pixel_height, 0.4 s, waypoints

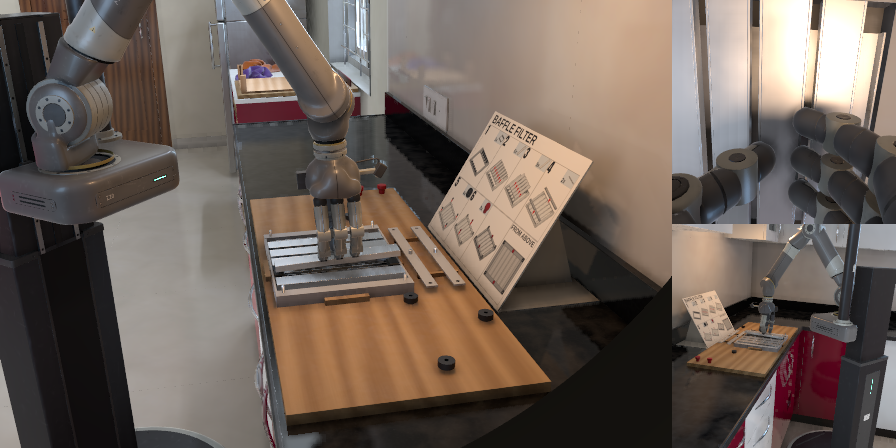R -12 502 1202, 4 100 1, 17 0 -99, 10, tips 0 -19 176, 30 15 178, 0 15 178, -30 15 178. Base. Camera 586, -1 36 93, 100 3 0

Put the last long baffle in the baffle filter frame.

R336248075500500500490t500511496i500494498m500494498r500495498 B500500500
